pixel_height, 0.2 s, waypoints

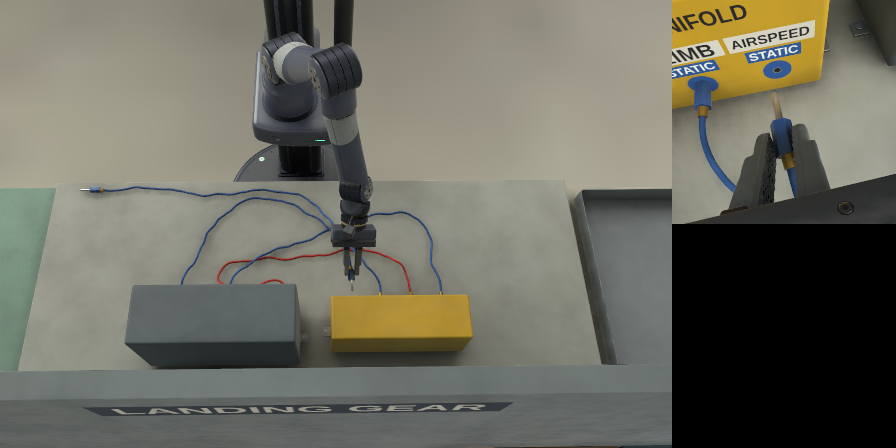R 56 1479 577, -3 70 -71, -99 -11 -6, 16. Base. Camera 1547, 1 90 43, 100 -1 0

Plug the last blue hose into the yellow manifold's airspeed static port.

R349277058497504498484 B500500500
